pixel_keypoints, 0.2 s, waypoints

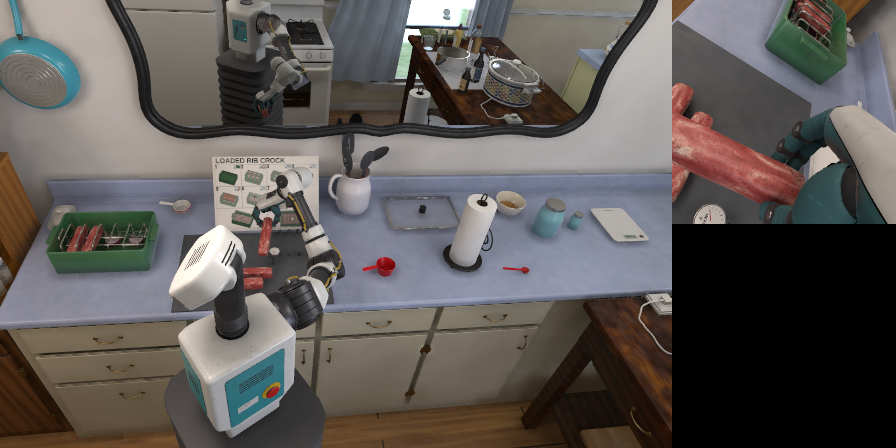R -243 -4 1641, -8 75 66, -100 -8 -3, 28, tips 15 26 125, 24 69 126, 7 69 125, -10 42 56, -22 42 51. Base. Camera 1312, 7 -74 -66

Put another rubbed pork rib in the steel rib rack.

R430456501435497500425496501t504536485i498480494m499484493r501499501l501500500 B557542540
